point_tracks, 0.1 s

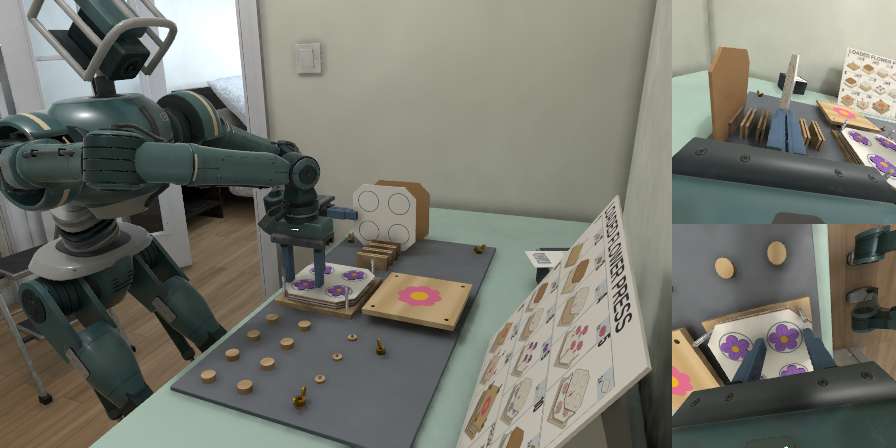R -60 102 975, 3 94 33, -91 -11 41, 53. L 41 -22 1191, 91 11 -41, -42 32 -85, 1. Base. Camera 1232, -4 -94 -33
0: (300.2, 217.2, 0.935)
1: (320.7, 279.5, 0.960)
2: (287.2, 273.6, 0.990)
10: (307.2, 208.4, 1.240)
11: (350.8, 215.0, 1.183)
12: (354.3, 212.2, 1.200)
base: (0.000, 0.000, 0.000)

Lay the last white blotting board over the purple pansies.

0: (298.0, 206.3, 0.922)
1: (319.0, 269.8, 0.947)
2: (285.2, 264.1, 0.977)
10: (301.1, 195.7, 1.236)
11: (344.6, 201.8, 1.179)
12: (348.1, 199.6, 1.196)
